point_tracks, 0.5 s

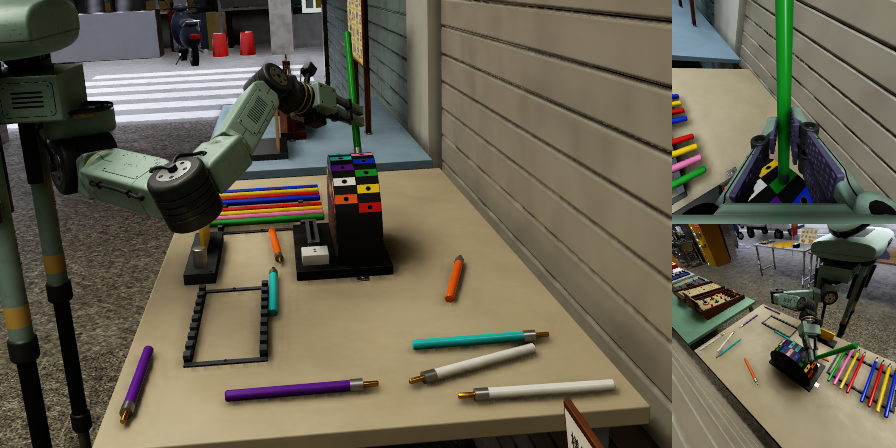R 35 -228 1673, 68 13 72, 73 -22 -64, 14. Base. Camera 1351, -4 -95 -30
0: (312.1, 102.1, 1.586)
1: (345.4, 118.5, 1.684)
2: (357.4, 113.4, 1.662)
base: (0.000, 0.000, 0.000)

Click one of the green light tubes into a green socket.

0: (312.2, 102.3, 1.586)
1: (343.5, 119.2, 1.687)
2: (359.5, 112.7, 1.658)
base: (0.000, 0.000, -0.001)
